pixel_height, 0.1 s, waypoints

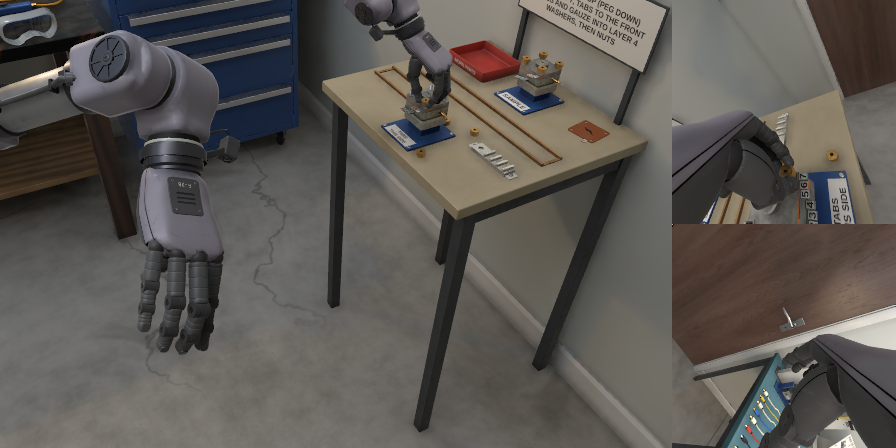R -158 506 439, -36 87 -34, 56 -9 -82, 96, tips 15 -12 123, 26 105 124, 5 106 125, -16 106 122, -40 102 103. L 208 694 1191, 0 100 1, -84 0 54, 10, tips 15 -35 124, 22 -60 125, 5 -59 125, -12 -41 57, -27 -38 53. Base. Camera 797, 2 66 75, 100 -3 0

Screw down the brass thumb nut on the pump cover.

R169305291500500500500t500500500 L424099103500567501490t504472488i499515494m500513493r500498498l500499498 B500500500
